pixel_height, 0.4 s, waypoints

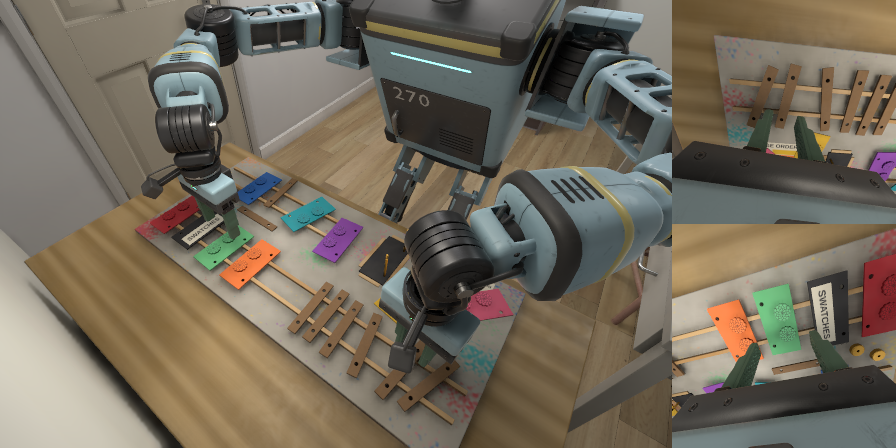R -236 484 477, 0 100 0, -78 0 63, 69. L 105 481 218, -1 100 0, -71 -1 71, 31. Base. Camera 561, -1 72 70, 100 2 0

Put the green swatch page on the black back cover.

R221242032501500501500 L413346080 B500500500
